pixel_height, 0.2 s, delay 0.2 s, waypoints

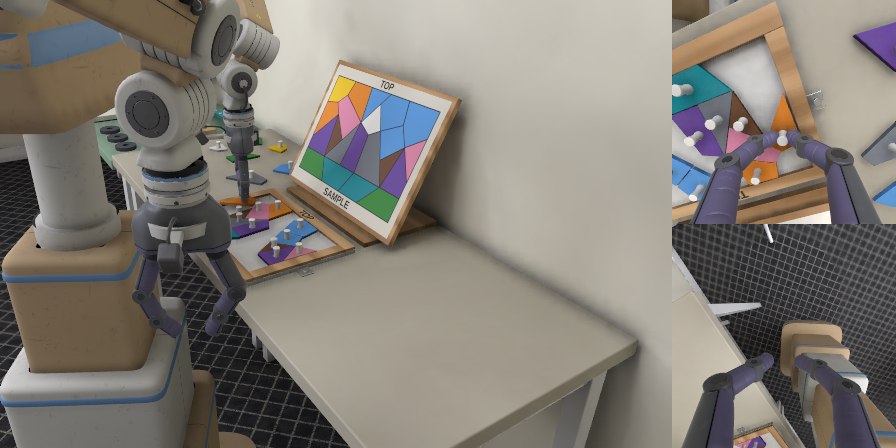R -143 372 497, 0 100 0, -100 0 -8, 23, tips 0 -20 146, 0 20 146. L -183 490 1102, 0 100 0, -26 0 97, 6, tips 0 10 146, 0 -13 146. Base. Camera 528, 1 45 89, 100 -2 0

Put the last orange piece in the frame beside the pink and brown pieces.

R193323155500498500500t500500500i500500500 L243194033500501500494t500498499i500505498 B500500499
